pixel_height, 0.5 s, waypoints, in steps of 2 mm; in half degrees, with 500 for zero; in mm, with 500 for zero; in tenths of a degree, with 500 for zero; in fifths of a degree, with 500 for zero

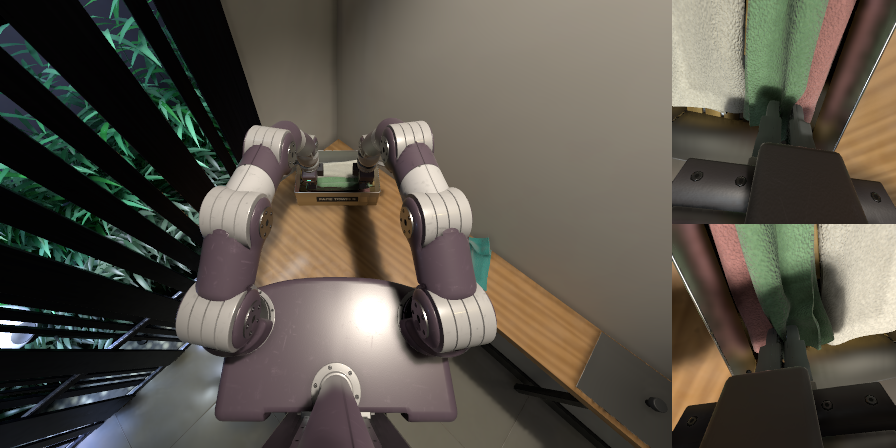R 102 784 573, -2 99 10, 0 -10 99, 8. L -88 785 571, 1 100 9, 0 9 -100, 11. Base. Head 0 63. Camera 1662, 0 89 45, 100 0 0

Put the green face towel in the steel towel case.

R361188430490501498492 L312188430491500502495 B500500500
